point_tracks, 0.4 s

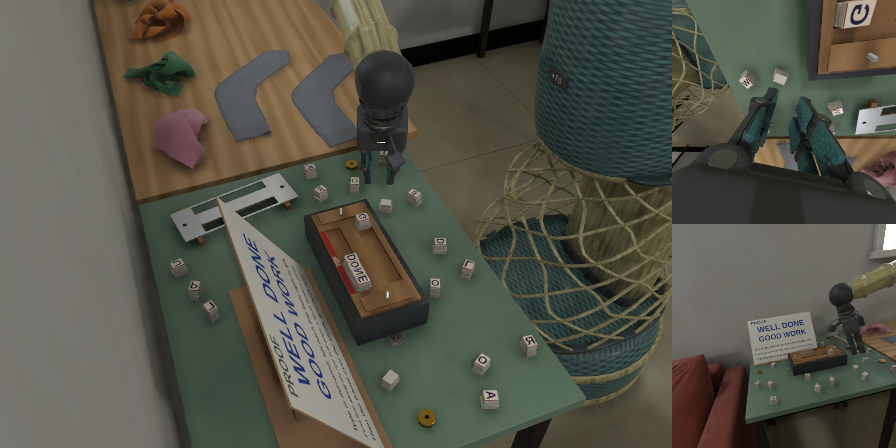R 78 -101 1124, 3 47 88, -100 -2 4, 26. Camera 822, -2 -71 -70
0: (381.0, 125.7, 1.018)
1: (391.5, 166.6, 1.123)
2: (365.7, 166.1, 1.125)

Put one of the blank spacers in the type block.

0: (386.5, 141.3, 1.057)
1: (397.7, 179.4, 1.161)
2: (372.8, 178.0, 1.166)
